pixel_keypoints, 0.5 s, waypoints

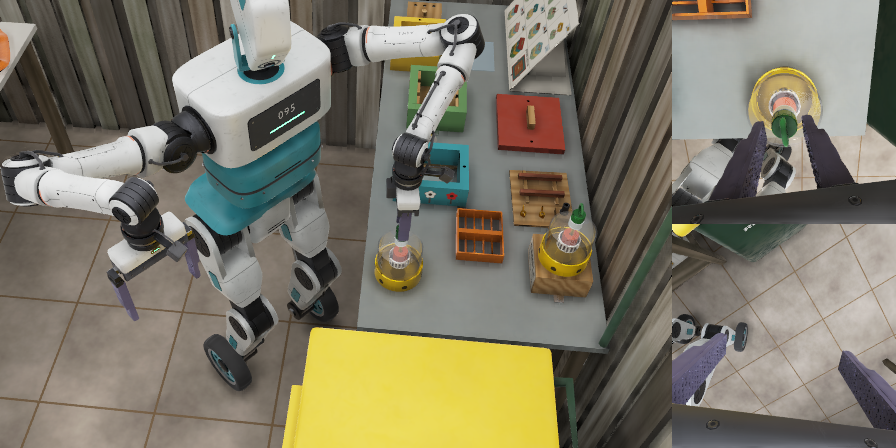R -323 126 1391, 1 63 78, -73 53 -43, 128. L 157 8 1750, 1 63 78, 1 78 -63, 41. Base. Camera 1549, -1 -63 -78

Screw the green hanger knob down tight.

R316542500 L568454500565509507565498493 B500500500
